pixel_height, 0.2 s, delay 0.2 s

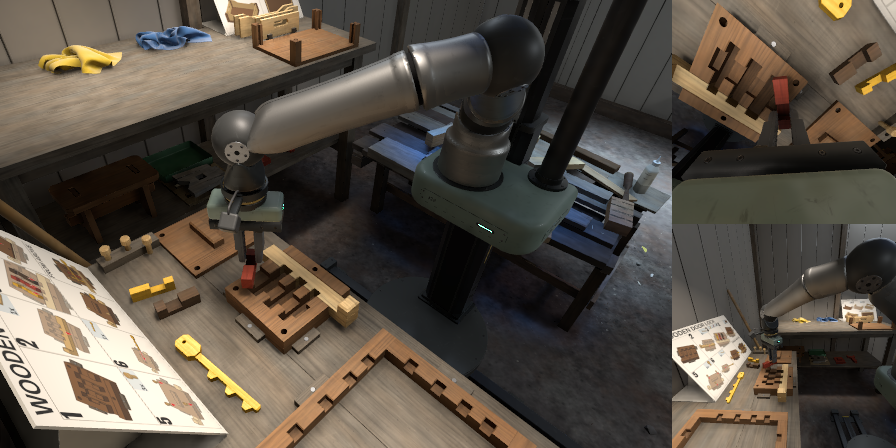R -112 542 533, 0 100 0, -100 0 -1, 17. Base. Camera 622, 4 66 75, 100 -6 0

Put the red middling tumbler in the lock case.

R258258085500419500483 B500500500
